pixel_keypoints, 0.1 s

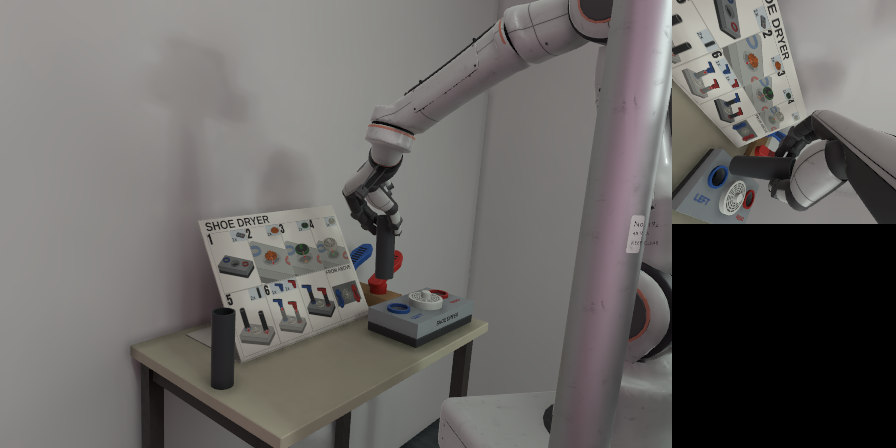R 108 5 1178, 43 71 56, -67 -17 72, 34, tips 21 36 176, 34 92 178, 9 91 178, -14 61 80, -31 59 72. Camera 481, 6 -98 -19

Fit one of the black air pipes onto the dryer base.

R536460524565521521554515514t502523494i498488497m500489496r500500500l501500501
